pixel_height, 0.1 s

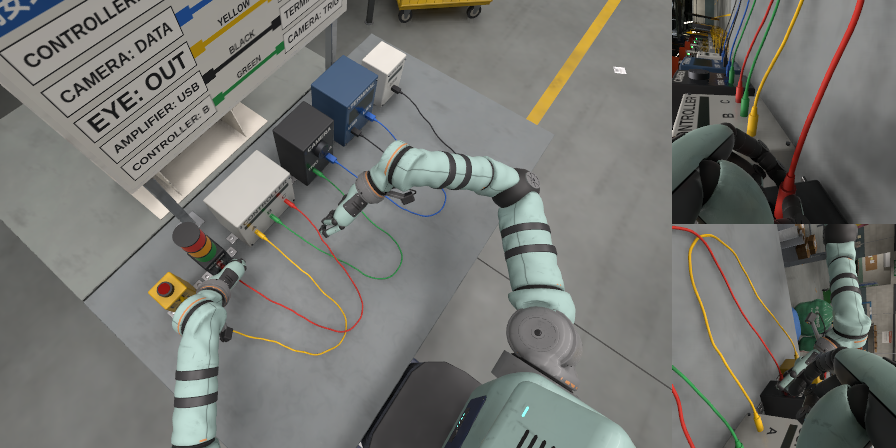R 5 659 291, -45 84 31, -57 0 -82, 35, tips 13 7 94, 13 72 94, 5 37 62. L -240 777 201, -44 82 36, -63 0 -78, 1, tips 16 -28 90, 17 -46 92, 5 -37 53. Base. Camera 821, 2 92 38, 100 -2 0

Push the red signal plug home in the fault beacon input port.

R330215161500500500501t500500500i500500500m500500500 L225268043500502500499t502483491i503517488m500500499 B500500500
